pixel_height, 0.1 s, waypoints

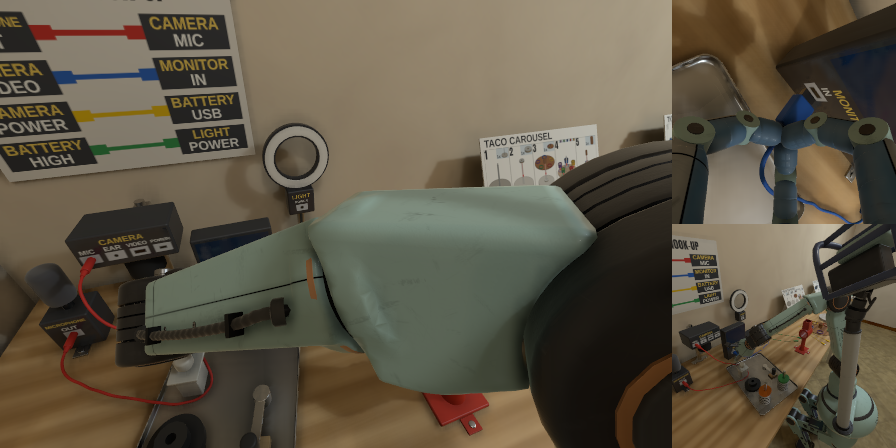R -208 424 331, -16 77 62, 78 -29 55, 1, tips 0 -9 133, 5 3 131, -8 6 133. Base. Camera 487, 0 56 83, 100 0 0

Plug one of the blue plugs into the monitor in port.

R227310052500505501499t500507495i493496494m509493492 B500499500
